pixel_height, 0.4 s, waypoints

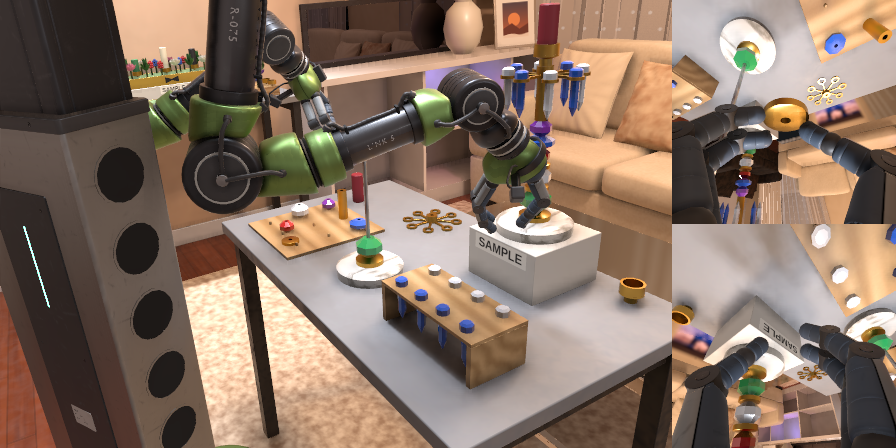R 250 358 828, 4 94 34, -99 0 11, 31, tips 0 -24 146, 12 24 147, -12 24 147. L -23 265 1116, 42 91 2, 10 -7 99, 26, tips 0 22 129, 12 -24 131, -12 -17 128. Base. Camera 538, -3 39 92, 100 7 0

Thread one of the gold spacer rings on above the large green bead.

R506219179500500500499t500500500i500500500m500500500 L360106336499500499485t500494497i500509497m500498500 B500500500
